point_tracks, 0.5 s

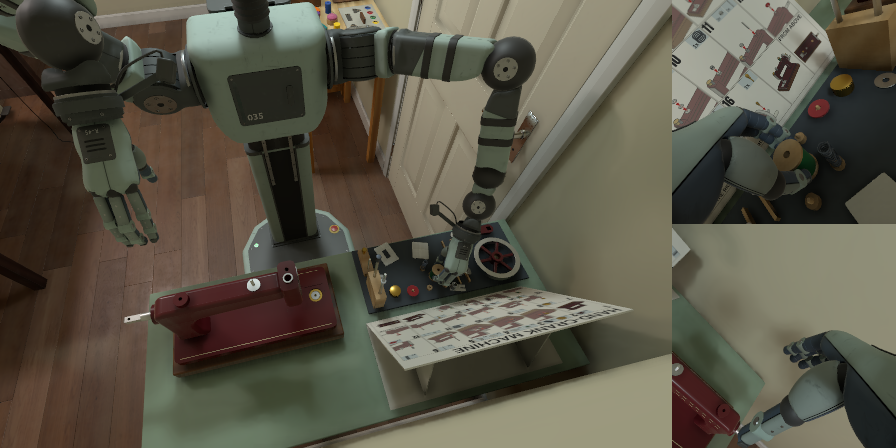R -246 -25 453, 0 53 85, 24 82 -51, 81, tips 13 -10 103, 18 89 104, 3 90 105, -11 90 102. L 261 121 877, -23 49 84, 13 -84 53, 25, tips 13 -20 105, 20 -57 105, 6 -57 105, -9 -36 47. Base. Camera 849, 0 -53 -85
0: (94.9, 136.6, 0.351)
1: (150.3, 175.4, 0.479)
2: (147.1, 236.1, 0.427)
3: (0.013, -0.010, 0.103)
4: (0.018, 0.089, 0.104)
5: (0.003, 0.090, 0.105)
6: (-0.011, 0.090, 0.102)
10: (462.5, 250.4, 0.776)
11: (436.6, 262.5, 0.889)
12: (437.2, 278.6, 0.865)
13: (0.013, -0.020, 0.105)
14: (0.020, -0.057, 0.105)
15: (0.006, -0.057, 0.105)
16: (-0.009, -0.036, 0.047)
base: (0.000, 0.000, 0.000)

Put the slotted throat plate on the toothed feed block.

0: (94.7, 136.5, 0.351)
1: (150.3, 175.4, 0.479)
2: (147.1, 236.1, 0.427)
10: (461.9, 251.4, 0.779)
11: (436.5, 266.1, 0.887)
12: (436.9, 276.9, 0.871)
13: (0.014, -0.032, 0.102)
14: (0.019, -0.051, 0.104)
15: (0.006, -0.052, 0.103)
